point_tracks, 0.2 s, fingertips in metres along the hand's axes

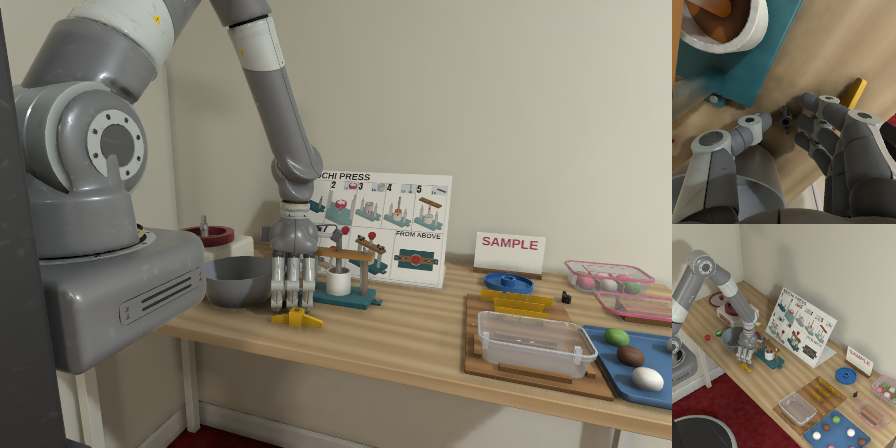R -95 156 832, -6 98 17, 14 18 -97, 33, tips 0 -29 176, 30 28 178, 0 27 178, -30 27 178. Base. Camera 355, 1 -98 -21
0: (292.6, 241.5, 0.811)
1: (289.8, 292.3, 0.858)
2: (290.5, 301.2, 0.806)
3 thumb: (0.000, -0.029, 0.176)
4 index: (0.030, 0.028, 0.178)
5 middle: (0.000, 0.027, 0.178)
6 ring: (-0.030, 0.027, 0.178)
base: (0.000, 0.000, 0.000)

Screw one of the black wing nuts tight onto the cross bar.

0: (292.6, 242.0, 0.812)
1: (289.9, 294.5, 0.848)
2: (290.3, 300.0, 0.815)
3 thumb: (0.000, -0.017, 0.176)
4 index: (0.030, 0.016, 0.178)
5 middle: (0.000, 0.015, 0.178)
6 ring: (-0.030, 0.015, 0.178)
